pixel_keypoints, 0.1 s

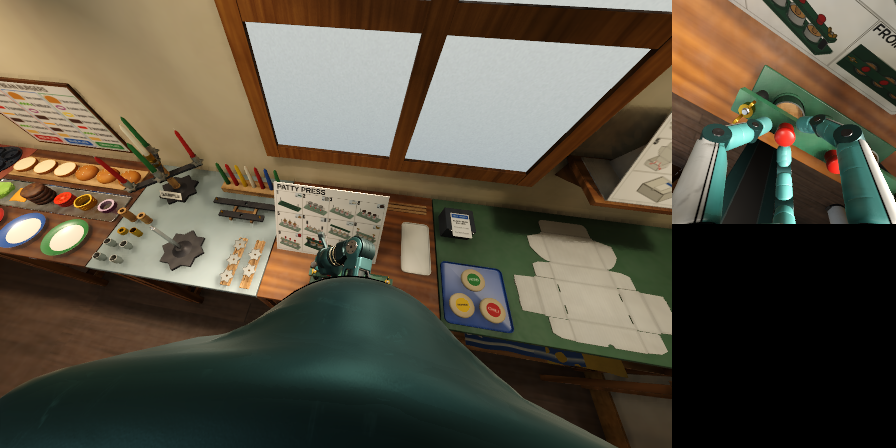R -26 172 804, -9 49 87, 99 17 1, 34, tips 0 -25 152, 22 13 152, -22 13 152. Base. Camera 887, 0 -51 -86

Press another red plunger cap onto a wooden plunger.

R491550497484567500501571494t500500500i500500500m500500500 B500500500
